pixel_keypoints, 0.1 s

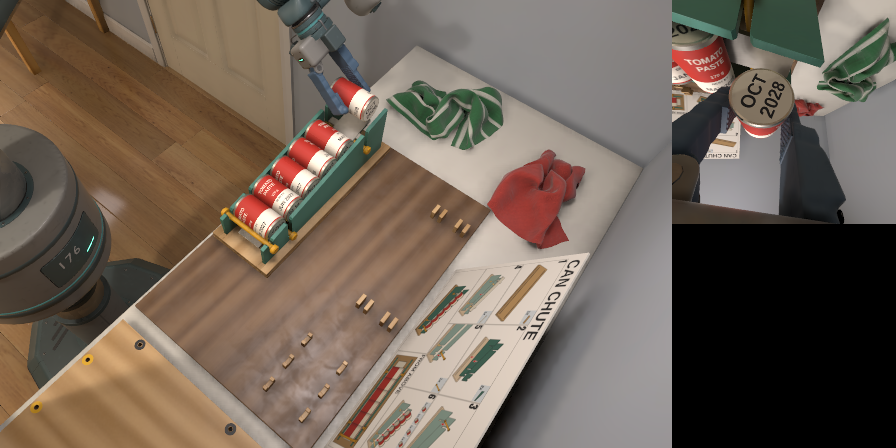R 49 -267 980, 61 65 46, 61 -75 25, 53. Base. Camera 885, 5 -51 -86

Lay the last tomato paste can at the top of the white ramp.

R487237518514324518533293515 B500500500
